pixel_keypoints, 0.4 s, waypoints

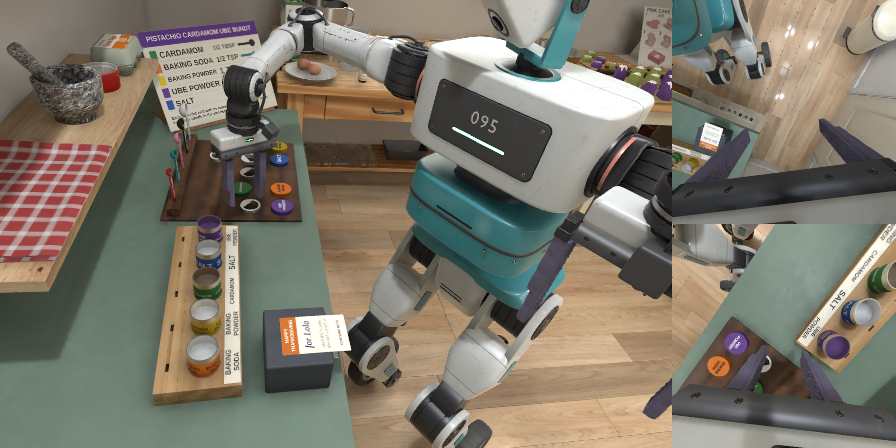R -207 -65 989, -11 79 61, -77 31 -55, 61. L 262 133 453, -11 78 62, 64 53 -55, 128. Base. Camera 684, 11 -78 -62

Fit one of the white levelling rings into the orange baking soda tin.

R413384578428442571398456575 L814567500824770500687622500 B500500500
